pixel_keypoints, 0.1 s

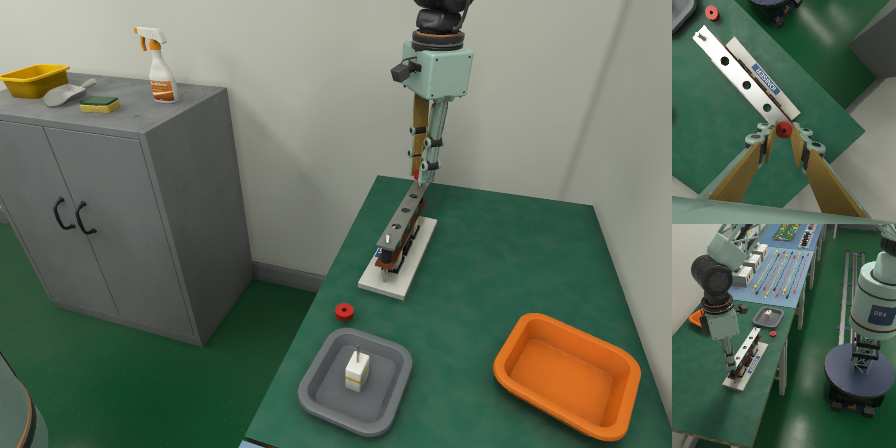R 181 -117 884, 1 83 56, -30 -53 79, 28. Base. Camera 543, 0 -83 -56

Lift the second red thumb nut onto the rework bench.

R588320501583407513580401488 B500500500
